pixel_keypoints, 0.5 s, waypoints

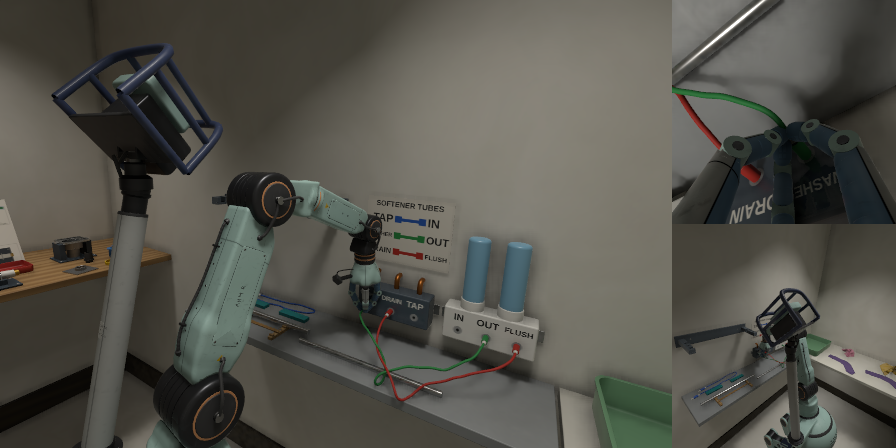R 87 247 974, 4 95 30, 6 -30 95, 0, tips 0 -3 147, 11 5 145, -6 2 142. Base. Camera 542, 4 -98 -19

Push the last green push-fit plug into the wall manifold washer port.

R530566512530626501530615522t500523485i476487482m519490486 B500500500
